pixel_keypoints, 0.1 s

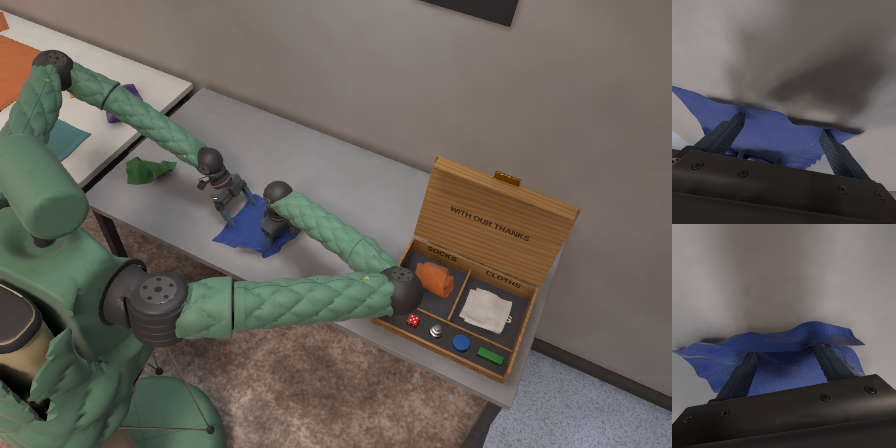R -185 43 1816, -8 60 79, -60 61 -52, 75. L -310 -39 1873, 41 74 53, 48 -67 57, 104. Base. Camera 2258, 4 -63 -78

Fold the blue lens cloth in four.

R445487499454508499435535499 L387440501417463503394501500 B500500500
